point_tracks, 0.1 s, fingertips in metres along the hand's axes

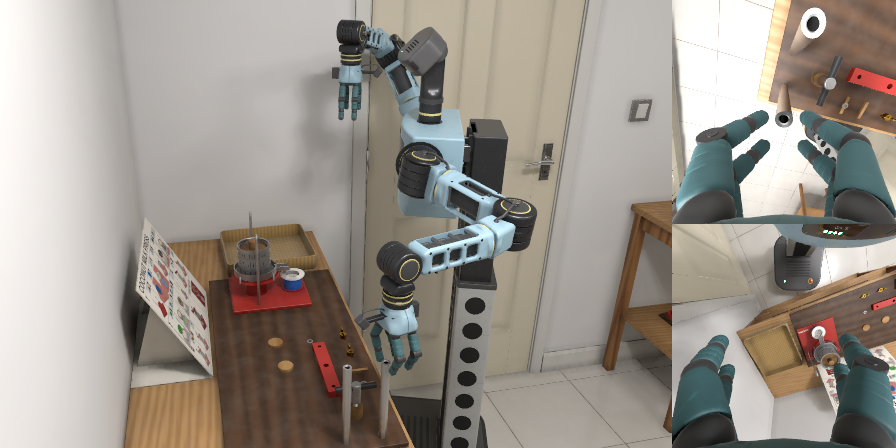R 41 -333 1860, -1 92 40, -13 40 -91, 112, tips 19 -66 131, 19 66 131, -19 66 131, -19 -66 131. L 118 274 1284, -1 91 41, -47 -36 81, 31, tips 19 24 131, 19 -24 131, -19 -24 131, -19 24 131. Base. Camera 967, 1 -92 -40
0: (349.8, 67.8, 1.812)
1: (351.5, 104.2, 1.920)
2: (346.5, 114.8, 1.800)
3 thumb: (0.019, -0.066, 0.131)
4 index: (0.019, 0.066, 0.131)
5 middle: (-0.019, 0.066, 0.131)
6 ring: (-0.019, -0.066, 0.131)
10: (395.9, 307.6, 1.235)
11: (386.4, 352.0, 1.305)
12: (400.2, 365.6, 1.263)
13 thumb: (0.019, 0.024, 0.131)
14 index: (0.019, -0.024, 0.131)
15 middle: (-0.019, -0.024, 0.131)
16 ring: (-0.019, 0.024, 0.131)
base: (0.000, 0.000, 0.000)

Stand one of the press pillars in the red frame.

0: (349.8, 67.8, 1.811)
1: (351.5, 104.2, 1.919)
2: (346.5, 114.7, 1.800)
10: (395.4, 318.1, 1.245)
11: (385.9, 361.5, 1.315)
12: (399.7, 375.4, 1.273)
